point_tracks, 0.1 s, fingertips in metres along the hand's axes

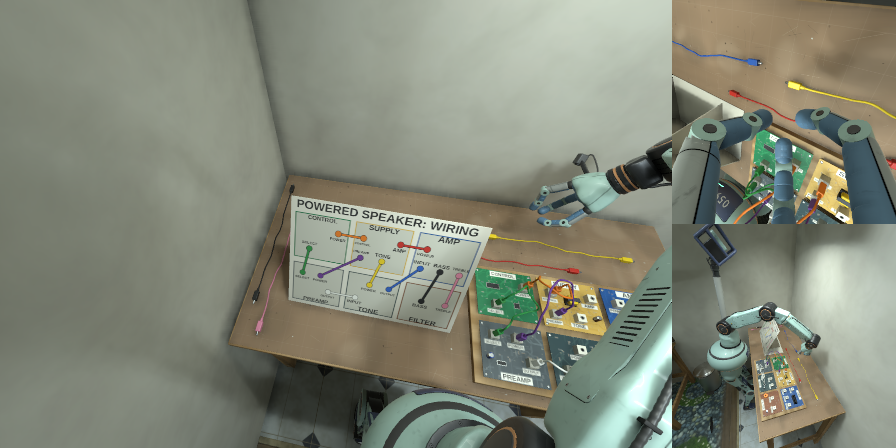R 526 -31 730, -47 38 79, 75 65 14, 26, tips 0 -21 147, 18 11 147, -18 10 147. Base. Camera 754, 0 -54 -84
0: (596.6, 188.6, 0.635)
1: (534.4, 205.0, 0.727)
2: (546.2, 216.9, 0.733)
3 thumb: (0.000, -0.021, 0.147)
4 index: (0.018, 0.011, 0.147)
5 middle: (-0.018, 0.010, 0.147)
base: (0.000, 0.000, 0.000)

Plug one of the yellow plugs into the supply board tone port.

0: (578.6, 203.7, 0.681)
1: (520.0, 215.5, 0.763)
2: (528.8, 224.9, 0.779)
4 index: (0.019, 0.011, 0.147)
